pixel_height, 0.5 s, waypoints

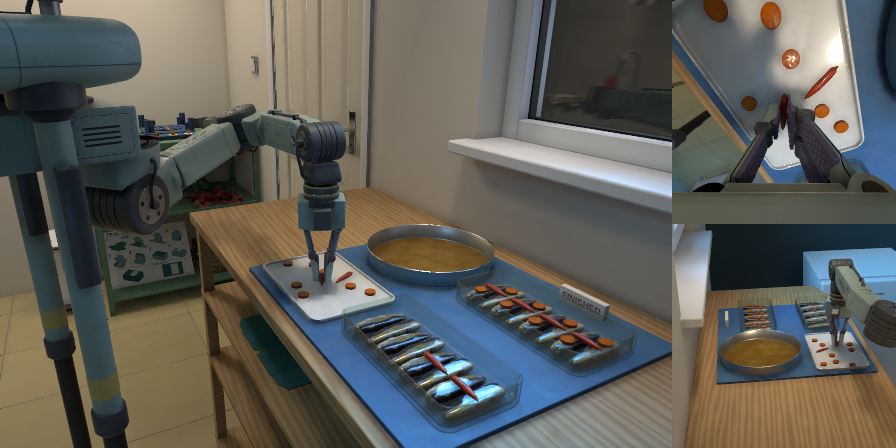R -25 407 869, 0 100 0, 100 0 7, 9. Base. Camera 451, 0 34 94, 100 0 0

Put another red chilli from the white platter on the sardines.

R350269085500479500501 B500500500
